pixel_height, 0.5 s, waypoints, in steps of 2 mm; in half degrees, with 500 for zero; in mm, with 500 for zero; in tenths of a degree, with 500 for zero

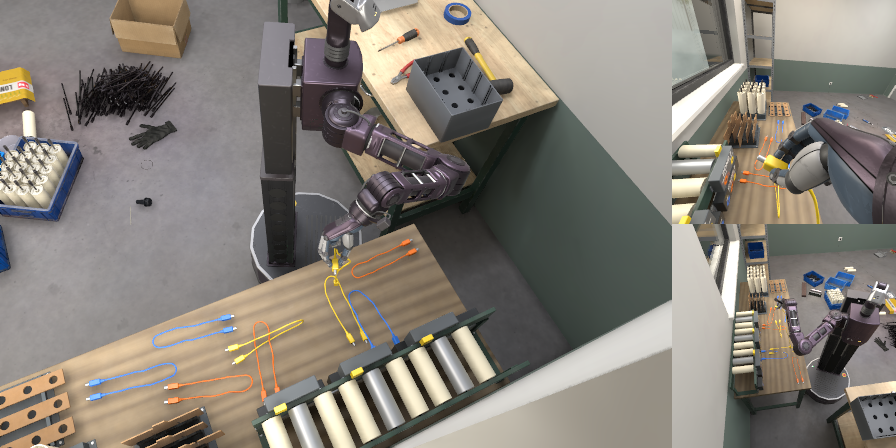R 79 1015 467, 0 82 -57, -100 0 -1, 10, tips 13 29 104, 20 52 105, 6 51 105, -9 35 48, -18 34 43. Base. Camera 2232, 7 87 49, 100 -8 0

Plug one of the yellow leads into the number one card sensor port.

R335260608500500500490t502520492i499490496m499490496r500500500l501499500 B500500500
